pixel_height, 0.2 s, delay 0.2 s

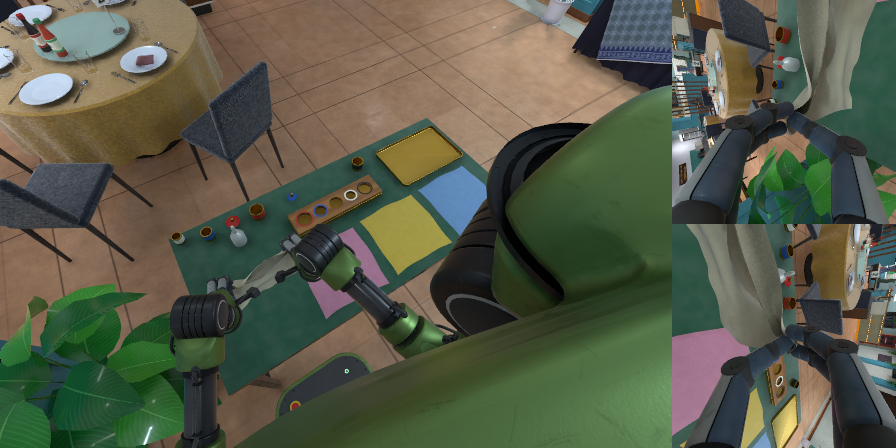R -120 723 339, -50 64 58, -34 -76 55, 0, tips 0 1 144, 12 10 146, -12 14 143. L -273 722 242, -30 64 71, 35 77 -54, 0, tips 0 14 142, 12 2 145, -12 -3 142. Base. Head -32 60. Camera 1006, 0 87 50, 100 0 0

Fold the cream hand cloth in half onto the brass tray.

R289249283500500500500t500520486i500480490m500491497 L224284284500500500500t500483492i500517490m500505498 B501436501 E501500
